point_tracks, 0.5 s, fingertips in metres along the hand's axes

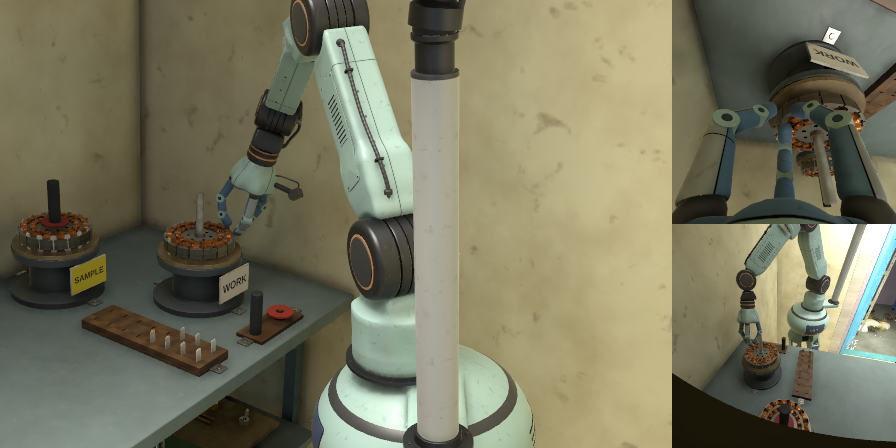R -198 1 1753, -35 84 42, -68 8 -73, 20, tips 0 -18 146, 15 9 146, -15 10 145. Base. Camera 806, 7 -93 -37
0: (255.0, 171.8, 1.703)
1: (243.9, 222.6, 1.767)
2: (228.8, 224.2, 1.738)
3 thumb: (0.000, -0.018, 0.146)
4 index: (0.015, 0.009, 0.146)
5 middle: (-0.015, 0.010, 0.145)
base: (0.000, 0.000, 0.000)

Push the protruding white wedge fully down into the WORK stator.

0: (253.1, 168.1, 1.697)
1: (244.9, 219.9, 1.762)
2: (229.0, 221.1, 1.737)
4 index: (0.016, 0.009, 0.146)
5 middle: (-0.015, 0.006, 0.148)
